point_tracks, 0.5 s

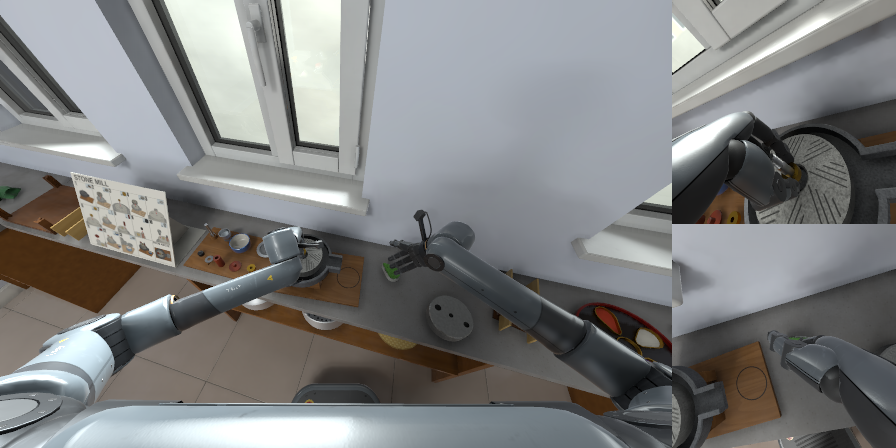R 157 120 684, -81 44 38, 47 11 88, 9, tips 71 87 86, 30 110 119, 6 116 126, -18 109 121. L -118 88 749, 9 63 77, 20 75 -63, 9, tips 17 -28 124, 25 -62 125, 6 -45 64, -14 -43 56. Base. Head 0 50. Camera 781, 0 -64 -77
0: (424.1, 246.3, 0.639)
1: (385.0, 262.4, 0.671)
2: (387.5, 262.0, 0.697)
3: (0.071, 0.087, 0.086)
4: (0.030, 0.110, 0.119)
5: (0.006, 0.116, 0.126)
6: (-0.018, 0.109, 0.121)
10: (291.1, 227.4, 0.656)
11: (300.3, 252.9, 0.740)
12: (299.4, 245.8, 0.758)
13: (0.017, -0.028, 0.124)
14: (0.025, -0.062, 0.125)
15: (0.006, -0.045, 0.064)
16: (-0.014, -0.043, 0.056)
base: (0.000, 0.000, 0.000)
head: (0.002, 0.873)

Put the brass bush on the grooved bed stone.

0: (424.1, 246.3, 0.639)
1: (384.9, 262.4, 0.671)
2: (387.5, 262.0, 0.697)
4: (0.029, 0.110, 0.119)
6: (-0.019, 0.109, 0.121)
10: (291.4, 228.7, 0.661)
11: (300.4, 252.8, 0.748)
12: (299.8, 247.9, 0.760)
13: (0.019, -0.038, 0.122)
14: (0.024, -0.053, 0.122)
16: (-0.013, -0.043, 0.056)
head: (0.005, 0.872)
